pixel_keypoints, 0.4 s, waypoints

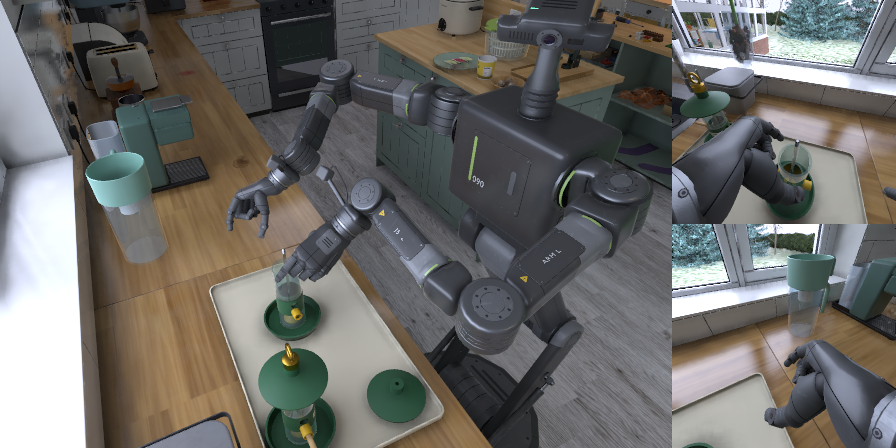R -219 13 1142, -18 98 8, -94 -19 30, 47, tips 15 4 124, 15 89 125, 6 44 74, -10 41 66, -21 39 60. L -89 84 978, -49 43 76, 53 -54 65, 52, tips 15 -1 124, 15 -92 126, 6 -43 75, -10 -40 66, -22 -39 59. Base. Camera 860, -3 -78 -62

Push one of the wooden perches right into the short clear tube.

R417434499424510499396501500t500500500i500500500m500500500r500500500l500500500 L521514533499539523486559541t501483482i501515481m500500500r500500500l501500500
